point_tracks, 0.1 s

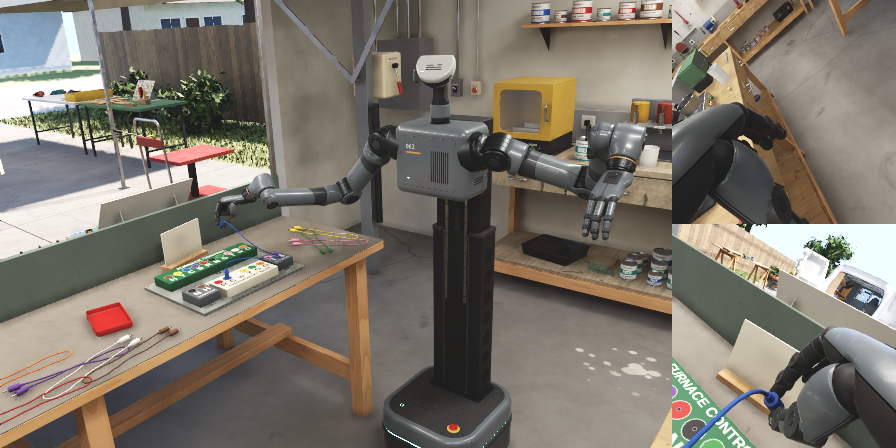R -431 -5 2250, -34 92 19, -91 -37 20, 1, tips 15 34 123, 24 57 125, 6 45 64, -13 41 57. L 644 3 1451, 6 94 33, 67 -28 69, 96, tips 17 13 122, 29 -106 123, 6 -107 125, -18 -107 121. Base. Camera 879, -6 -94 -33
0: (230.9, 192.3, 2.227)
1: (223.7, 222.8, 2.248)
2: (218.9, 220.8, 2.252)
3: (0.015, 0.034, 0.123)
4: (0.024, 0.057, 0.125)
5: (0.006, 0.045, 0.064)
6: (-0.013, 0.041, 0.057)
10: (603.1, 176.8, 1.412)
11: (606.9, 217.8, 1.491)
12: (589.8, 231.3, 1.411)
13: (0.017, 0.013, 0.122)
14: (0.029, -0.106, 0.123)
15: (0.006, -0.107, 0.125)
16: (-0.018, -0.107, 0.121)
base: (0.000, 0.000, 0.000)

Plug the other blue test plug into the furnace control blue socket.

0: (218.3, 195.1, 2.209)
1: (209.8, 226.4, 2.203)
2: (205.5, 224.8, 2.210)
3: (0.019, 0.050, 0.118)
4: (0.023, 0.042, 0.119)
5: (0.006, 0.045, 0.063)
6: (-0.013, 0.043, 0.056)
10: (603.1, 176.8, 1.412)
11: (607.0, 217.8, 1.491)
12: (589.8, 231.2, 1.411)
base: (0.000, 0.000, -0.001)
